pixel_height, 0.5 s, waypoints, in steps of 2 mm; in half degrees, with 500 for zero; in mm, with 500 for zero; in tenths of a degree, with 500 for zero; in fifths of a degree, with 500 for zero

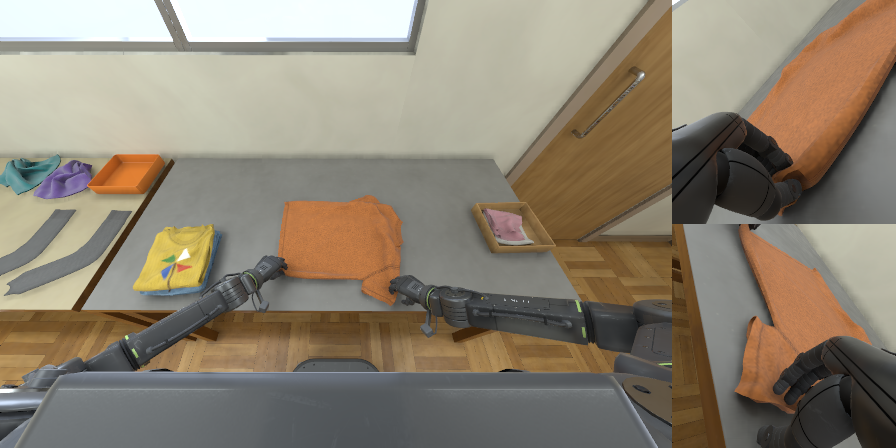R 192 689 218, -6 100 7, -66 -9 74, 28, tips 12 19 105, 18 60 105, 3 60 105, -11 60 102, -23 62 92. L -178 691 302, 16 95 27, -48 31 -82, 0, tips 14 -37 102, 18 -48 106, 3 -47 105, -11 -41 102, -23 -43 92. Base. Head 0 54. Camera 1490, 0 81 58, 100 0 0

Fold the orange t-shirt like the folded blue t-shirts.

R402300403495499496505t500498500i500502500m500502500r500502500l500502500 L281270399t500488495i499511496m500504498r500500500l500500500 B500500500
